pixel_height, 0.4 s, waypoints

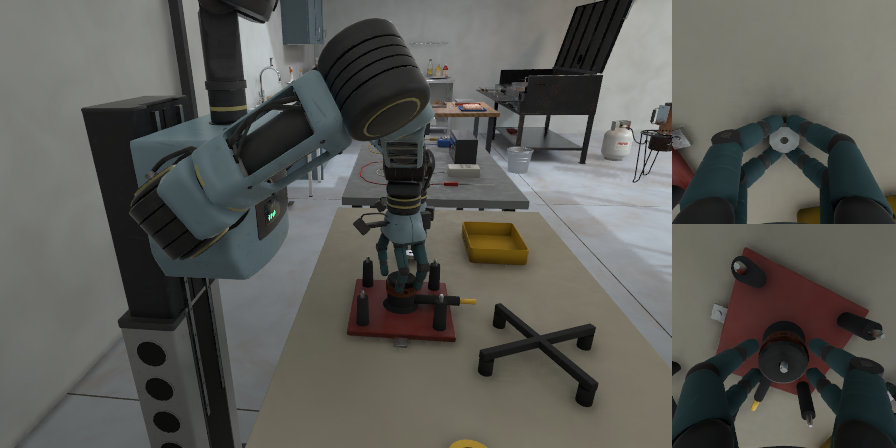R 113 399 714, 0 100 0, -29 0 96, 51, tips 19 -33 131, 19 33 131, -19 33 131, -19 -33 131. L 170 460 935, 0 100 0, 39 0 92, 2, tips 19 10 130, 19 -9 130, -19 -9 129, -19 9 130. Base. Camera 474, -1 38 93, 100 2 0

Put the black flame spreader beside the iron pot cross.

R401275075500500500489t500506500i500495500m500495500r500505500 L410253012500499500504t500503500i500498500m500498500r500503500 B500500500
